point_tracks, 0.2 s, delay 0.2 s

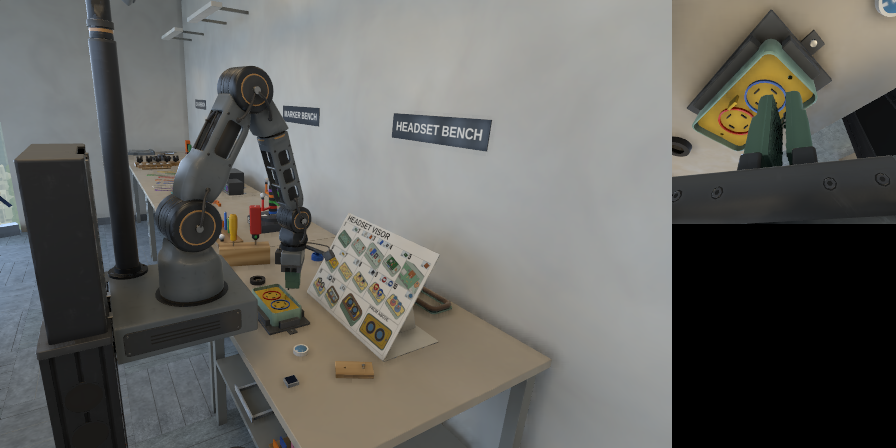R -120 162 1095, -5 96 28, -3 28 -96, 8. Base. Camera 610, 5 -96 -29
0: (292.6, 240.6, 1.061)
1: (292.6, 279.3, 1.108)
2: (291.2, 283.6, 1.082)
base: (0.000, 0.000, 0.000)

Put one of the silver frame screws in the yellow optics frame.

0: (274.5, 234.7, 1.139)
1: (276.8, 272.0, 1.181)
2: (271.7, 273.9, 1.166)
